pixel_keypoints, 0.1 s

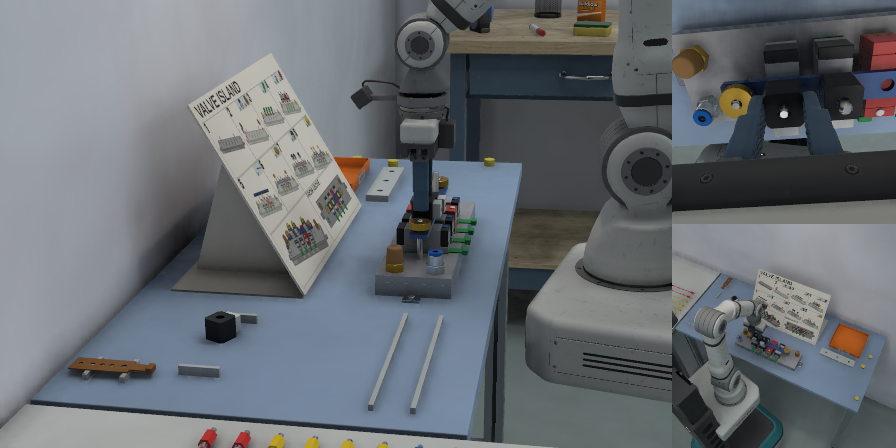R 123 -36 1592, 3 95 31, 20 -31 93, 29. Camera 566, -2 -95 -31

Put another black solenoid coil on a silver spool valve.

R586345501585471510586465493
